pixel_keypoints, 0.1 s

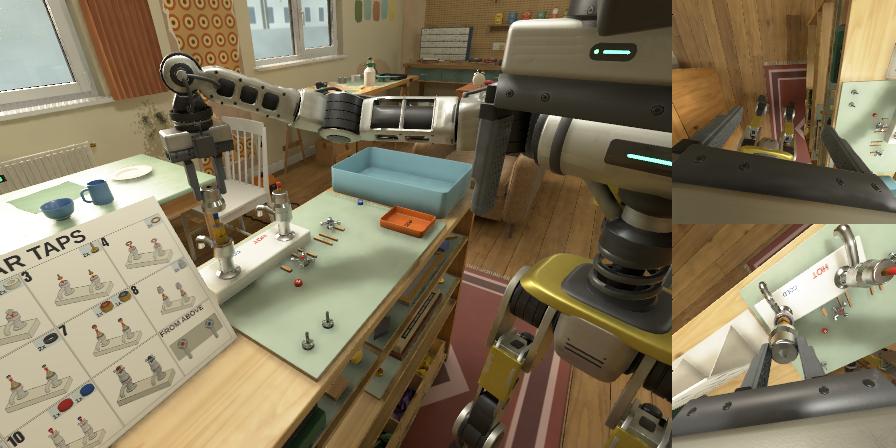R -243 -65 667, 4 87 50, 82 -31 49, 36. L 156 1 233, 3 87 50, -63 -37 68, 110. Base. Camera 513, -4 -87 -50

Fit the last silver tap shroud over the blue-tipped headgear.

R359359502362456506386447498 B500500500
